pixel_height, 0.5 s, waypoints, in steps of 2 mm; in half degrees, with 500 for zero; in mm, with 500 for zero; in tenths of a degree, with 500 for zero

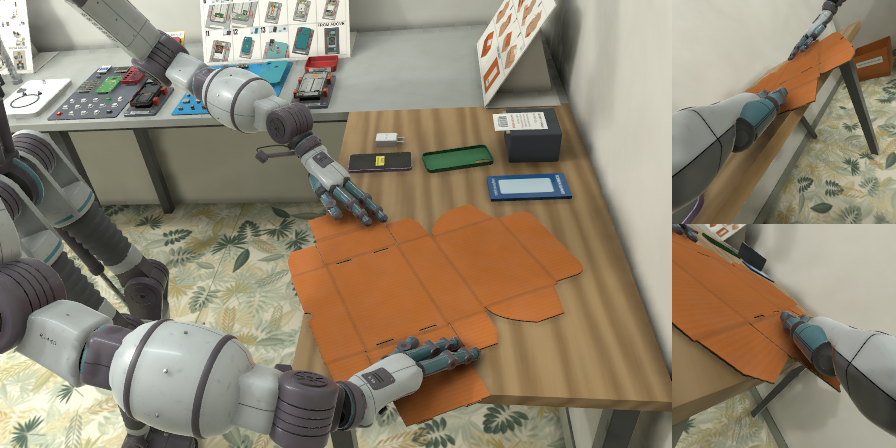R 25 834 559, 27 95 16, 81 -31 50, 36, tips 73 128 92, 38 178 118, 4 190 125. L -80 829 1055, 19 96 -20, -64 28 71, 36, tips 73 -128 92, 39 -178 119, 7 -190 125. Base. Camera 1531, -7 62 78, 99 11 0

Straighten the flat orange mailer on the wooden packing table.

R365401345499491502484t500500500i500494506m505493507 L344207349503516502484t500500500i499505506m500506506 B500500500
